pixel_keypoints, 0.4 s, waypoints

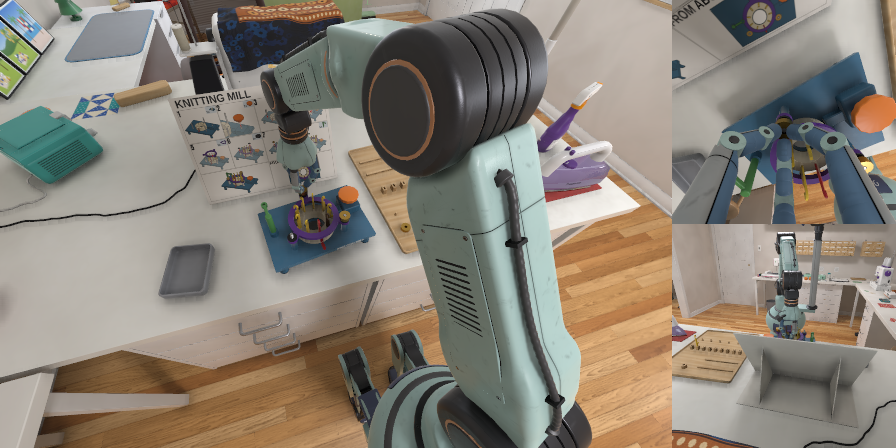R -90 -105 675, -1 56 83, 79 51 -34, 8, tips 0 -12 147, 10 6 147, -11 6 147. Camera 642, 0 -55 -83

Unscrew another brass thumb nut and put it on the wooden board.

R460389513463439510468446513i500500500m500500501
